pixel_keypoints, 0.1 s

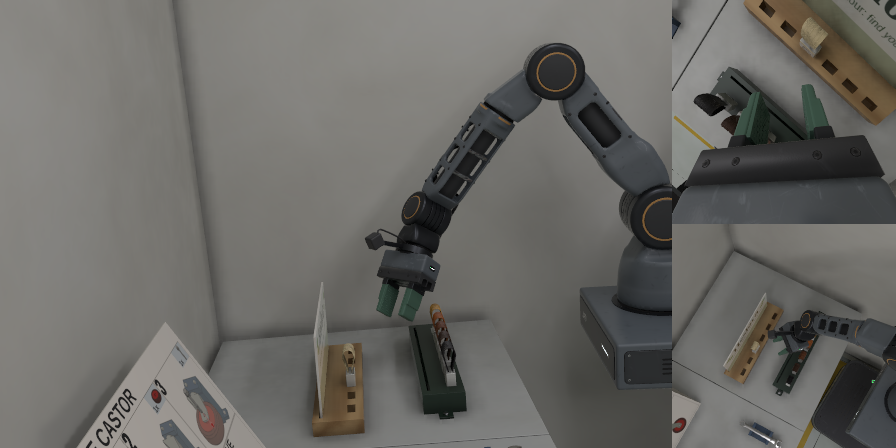R 109 155 1367, -32 92 -24, -75 -8 66, 39. Camera 602, -10 -97 -22

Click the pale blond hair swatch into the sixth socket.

R580539489566634493544625498
